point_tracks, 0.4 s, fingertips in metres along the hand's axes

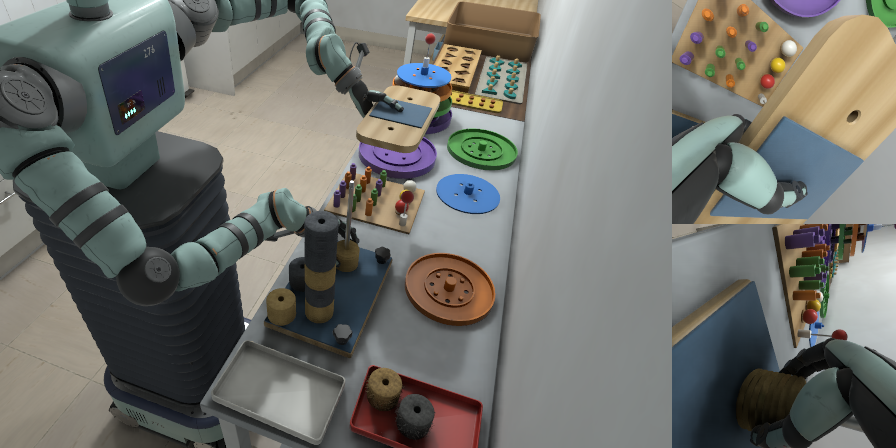R 18 66 1035, 51 82 26, 55 -54 63, 50, tips 11 8 104, 17 70 105, 3 70 105. L 135 -239 1012, 88 35 -32, 5 -74 -67, 15, tips 12 -26 104, 18 -53 105, 4 -53 105. Base. Camera 787, 4 -74 -67
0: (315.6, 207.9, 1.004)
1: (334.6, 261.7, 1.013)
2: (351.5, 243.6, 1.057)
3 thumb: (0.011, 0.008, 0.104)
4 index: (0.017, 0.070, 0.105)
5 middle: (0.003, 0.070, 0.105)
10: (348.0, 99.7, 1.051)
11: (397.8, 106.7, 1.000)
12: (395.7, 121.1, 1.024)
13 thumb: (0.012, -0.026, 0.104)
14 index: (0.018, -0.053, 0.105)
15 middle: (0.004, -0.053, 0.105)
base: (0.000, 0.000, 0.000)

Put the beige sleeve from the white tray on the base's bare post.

0: (315.4, 207.5, 1.004)
1: (333.2, 262.4, 1.011)
2: (352.0, 242.7, 1.059)
3 thumb: (0.012, 0.003, 0.104)
4 index: (0.017, 0.075, 0.105)
5 middle: (0.003, 0.075, 0.105)
10: (348.0, 99.5, 1.051)
11: (397.4, 109.5, 1.005)
12: (396.2, 117.8, 1.018)
13 thumb: (0.013, -0.040, 0.100)
14 index: (0.017, -0.042, 0.102)
15 middle: (0.003, -0.047, 0.103)
